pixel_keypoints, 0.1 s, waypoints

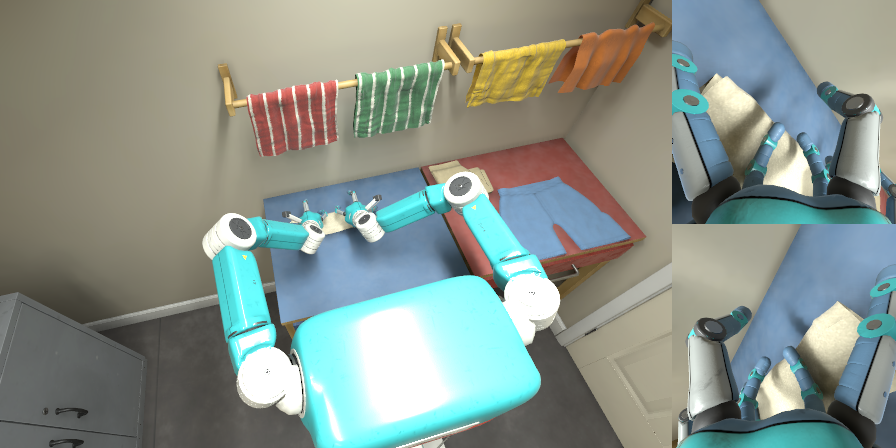R 44 -60 1271, -28 -33 90, -6 94 33, 47, tips 0 -52 124, 98 0 107, 0 8 121, -32 0 123. L -88 -31 1259, -6 -35 93, -28 -89 -36, 48, tips 0 53 124, 97 0 107, 0 -8 122, -31 0 123. Base. Camera 1868, -5 -56 -83

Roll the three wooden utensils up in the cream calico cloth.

R522485507511454505510485508t500501500i500500500m500504502r500500500 L474499507470467506477497508t500500500i500500500m500496502r500500500 B500500500
